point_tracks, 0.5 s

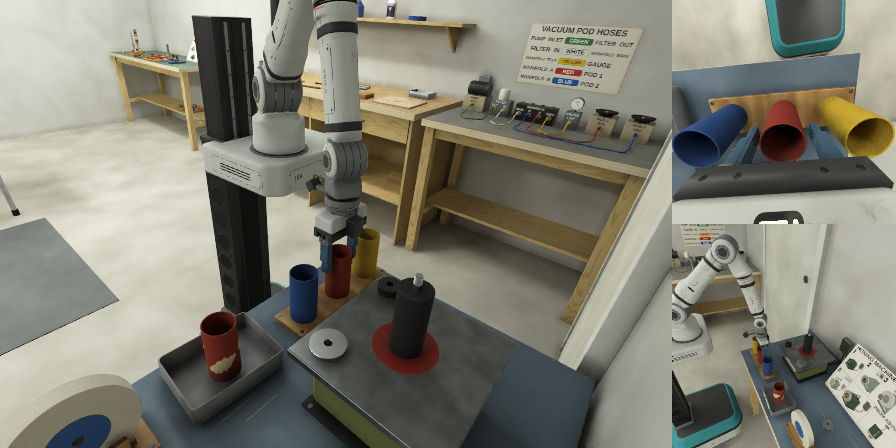R 7 75 777, -4 87 49, 66 -35 67, 70. Base. Camera 549, 5 -87 -50
0: (341.0, 208.3, 0.717)
1: (323.8, 267.4, 0.746)
2: (351.3, 250.0, 0.807)
base: (0.000, 0.000, 0.000)

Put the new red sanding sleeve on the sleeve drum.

0: (341.0, 208.4, 0.718)
1: (324.9, 266.8, 0.749)
2: (350.4, 250.7, 0.805)
